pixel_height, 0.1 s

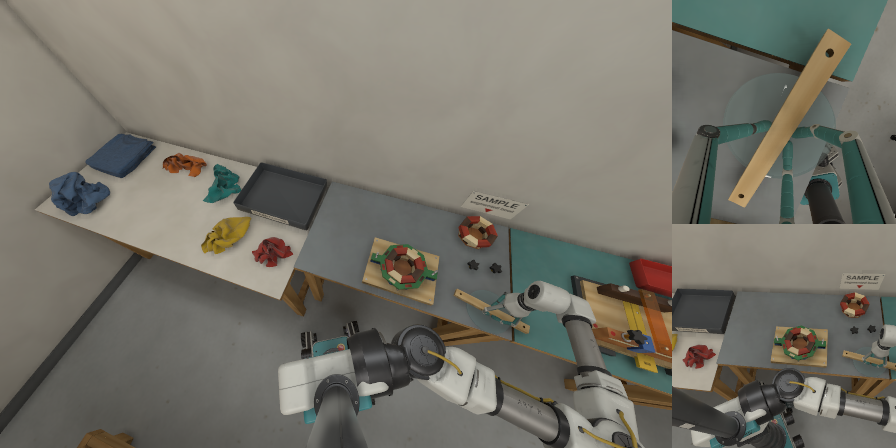R 637 1018 162, 0 100 0, -53 0 -85, 26, tips 0 -26 199, 9 12 196, -10 12 196. Base. Camera 1044, -1 87 50, 100 1 0

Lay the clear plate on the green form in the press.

R495308074500499500485t500527491i491479494m509479494 B500500500
